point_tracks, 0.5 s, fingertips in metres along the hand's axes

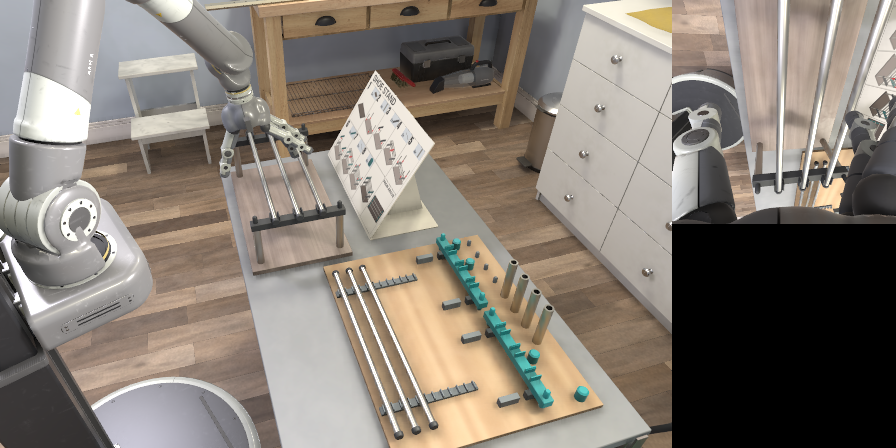R -193 -160 1311, 14 73 67, 96 -28 10, 152, tips 0 -92 177, 30 121 160, 0 90 178, -30 124 157. Base. Camera 900, -1 -76 -64
0: (246.0, 118.0, 1.230)
1: (224.7, 168.3, 1.302)
2: (291.2, 150.3, 1.319)
3 thumb: (0.000, -0.092, 0.177)
4 index: (0.030, 0.121, 0.160)
5 middle: (0.000, 0.090, 0.178)
6 ring: (-0.030, 0.124, 0.157)
base: (0.000, 0.000, 0.000)

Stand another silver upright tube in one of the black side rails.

0: (263.7, 118.2, 1.185)
1: (247.7, 171.1, 1.249)
2: (302.3, 153.3, 1.274)
3 thumb: (0.000, -0.074, 0.176)
4 index: (0.030, 0.124, 0.157)
5 middle: (0.000, 0.067, 0.178)
6 ring: (-0.030, 0.125, 0.156)
